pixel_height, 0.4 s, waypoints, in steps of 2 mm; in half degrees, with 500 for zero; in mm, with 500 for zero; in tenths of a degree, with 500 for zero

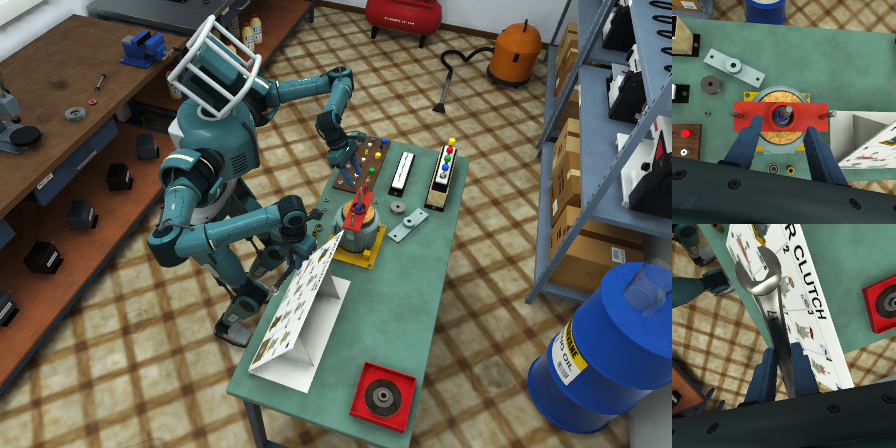R -68 1050 761, 0 100 0, 86 0 -50, 17. L 104 1077 1133, 43 87 -24, -49 1 -87, 47. Base. Camera 2150, 3 76 65, 100 -4 0

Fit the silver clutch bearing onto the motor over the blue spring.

R294261551500500500483 L330190482499556501506 B500500500
